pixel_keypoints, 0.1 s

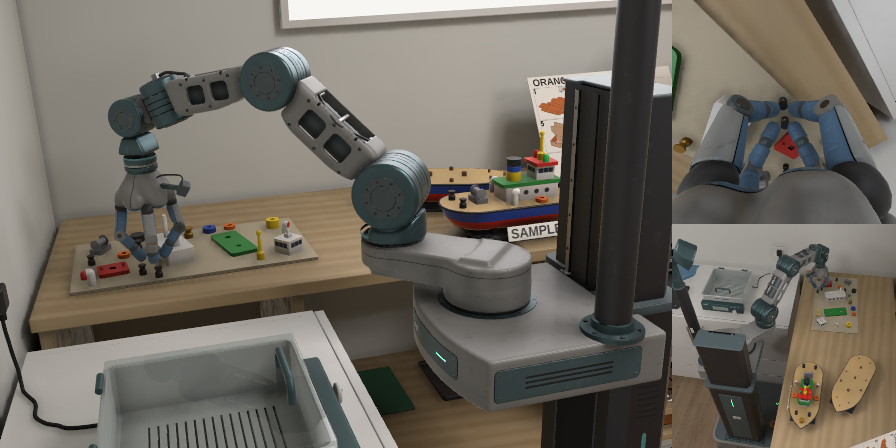R -351 51 1429, 5 94 32, -96 13 -25, 23, tips 0 -21 157, 21 0 158, 0 21 158, -21 0 157. Base. Camera 557, -4 -94 -32

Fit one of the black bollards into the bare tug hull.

R313467504334553505309559503t500500500i499500500m500500500r500500500 B500500500
